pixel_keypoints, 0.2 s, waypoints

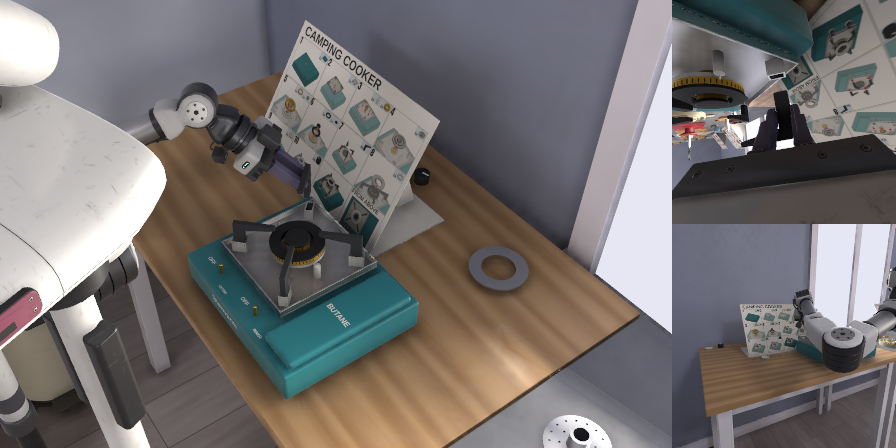R -62 -81 1415, 77 54 34, 16 -68 71, 19. Base. Camera 1089, -1 -72 -70

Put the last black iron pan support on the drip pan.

R411385509464446512466437503 B500500500
